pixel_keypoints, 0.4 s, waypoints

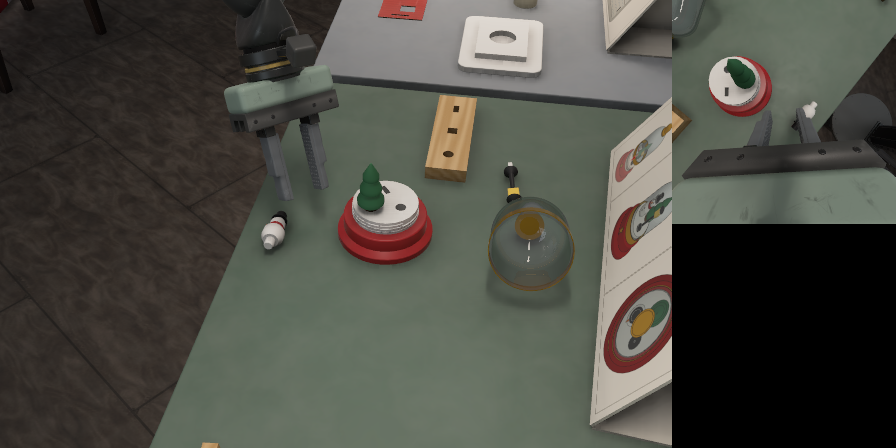R -38 -45 905, 22 95 24, -84 31 -44, 34. Camera 633, -2 -74 -67

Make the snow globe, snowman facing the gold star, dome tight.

R454276553477432502429431522
